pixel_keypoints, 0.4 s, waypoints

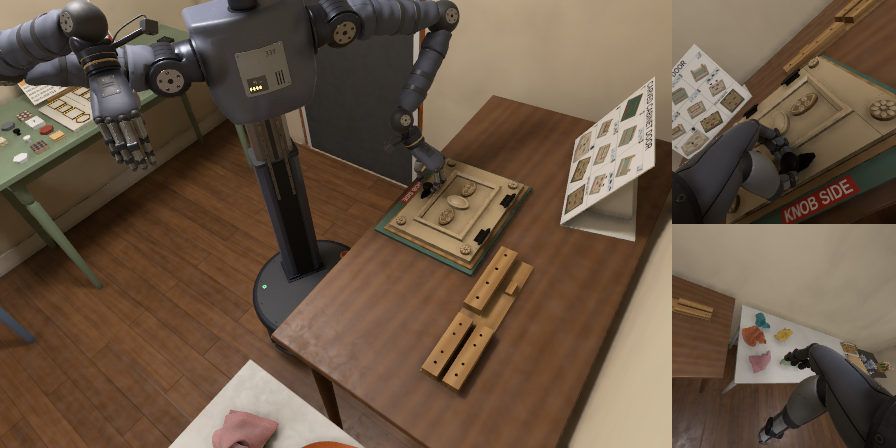R -361 -152 873, 11 68 72, 37 65 -67, 96, tips 15 -12 123, 21 106 124, 4 106 125, -13 107 122, -28 104 102. L 289 -124 1440, 12 68 73, -79 -37 48, 22, tips 17 -27 124, 24 -66 125, 5 -62 124, -10 -42 56, -22 -42 51. Base. Camera 1052, -11 -68 -72

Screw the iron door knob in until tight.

R281294500t500500500 L592395499584438498597442501t500501500i500498500m500498500r500500500l500500500 B500500500
